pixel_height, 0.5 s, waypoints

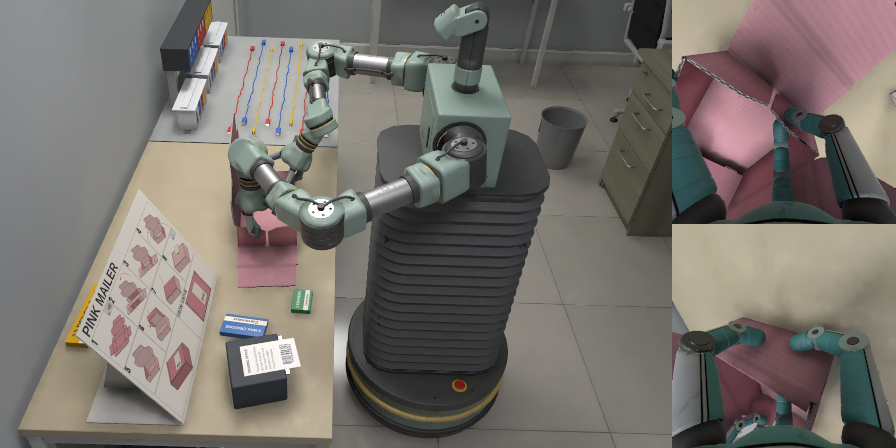R -138 1074 1470, -53 85 -7, 77 43 -47, 42, tips 0 -31 133, 15 8 133, -34 20 138. L -170 1051 1236, 4 100 1, -24 2 -97, 67, tips 0 9 146, 96 -55 129, -2 -5 139. Base. Camera 1105, 2 64 77, 100 -3 0

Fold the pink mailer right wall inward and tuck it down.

R275184028497501499494t500498500i491495500m502499500 L256230051500500501485t500488493i491505508m506508495 B500500500
